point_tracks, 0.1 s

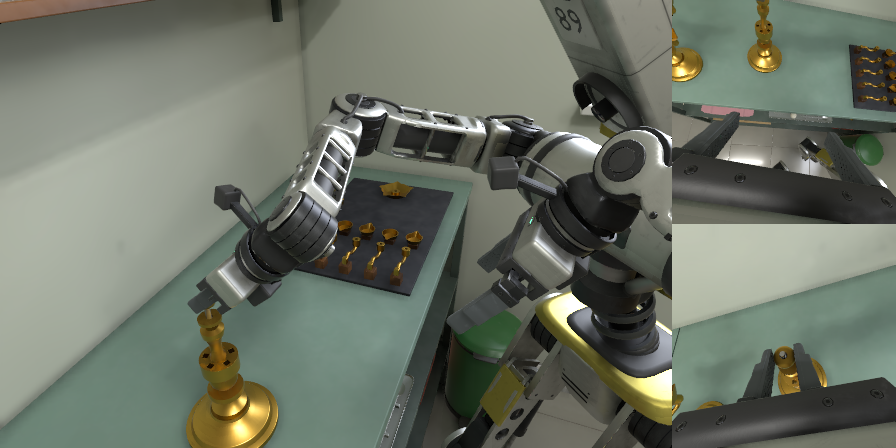R -175 98 622, -67 45 59, 40 -45 80, 26. L 161 74 523, -47 57 67, 50 -46 74, 110. Base. Camera 665, -3 -86 -52
0: (255.7, 259.5, 0.550)
1: (195.0, 305.3, 0.603)
2: (216.1, 285.9, 0.640)
10: (560.3, 228.8, 0.442)
11: (490.0, 258.4, 0.570)
12: (458.9, 323.0, 0.475)
base: (0.000, 0.000, 0.000)

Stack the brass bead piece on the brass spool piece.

0: (255.3, 259.9, 0.551)
1: (202.1, 300.6, 0.615)
2: (211.3, 292.1, 0.630)
10: (560.4, 228.4, 0.442)
11: (490.1, 258.0, 0.570)
12: (459.0, 322.5, 0.475)
